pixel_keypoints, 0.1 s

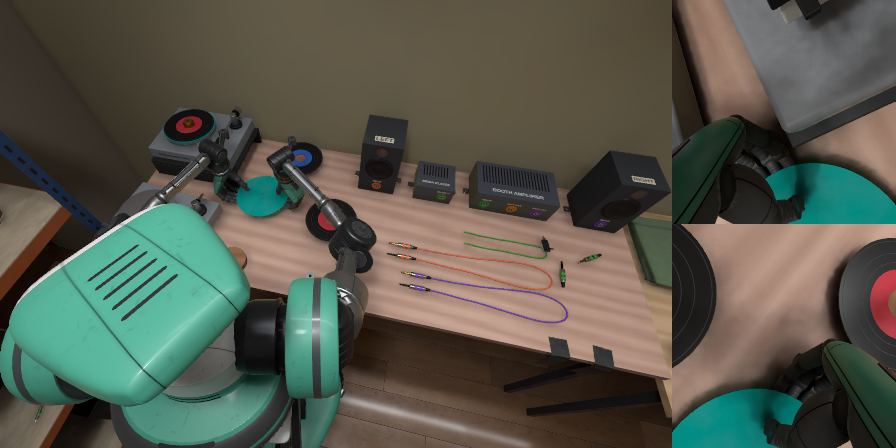R -181 -101 1127, -56 28 78, 80 43 42, 26, tips 15 26 124, 21 67 125, 4 68 125, -13 68 122, -27 71 109. L -333 -120 1133, 56 42 71, 82 -23 -52, 27, tips 15 -26 125, 21 -68 126, 4 -68 125, -12 -68 122, -28 -70 110. Base. Camera 913, 1 -55 -84

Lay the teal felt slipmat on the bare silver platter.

R464435499443452501452458497t500503500i500497500m500497500r500496500l500496500 L377420499409445501402450496t500496500i500506500m500503501r500504500l500504500 B500500500
